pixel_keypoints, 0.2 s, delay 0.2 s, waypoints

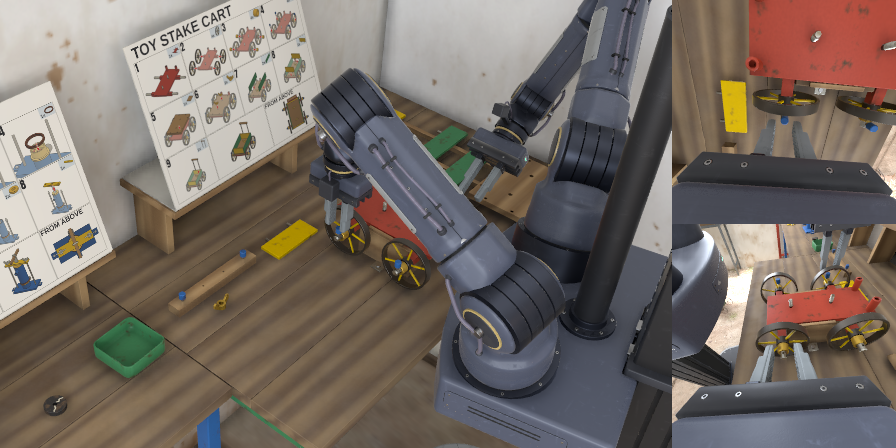R 267 -65 1765, -56 81 -15, -76 -44 48, 28. L 4 -6 1678, -6 77 63, 78 43 -46, 24. Base. Camera 1967, 6 -77 -64

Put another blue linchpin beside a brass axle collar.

R653323453627408460609394464 L476421473484502480460488475 B501500500
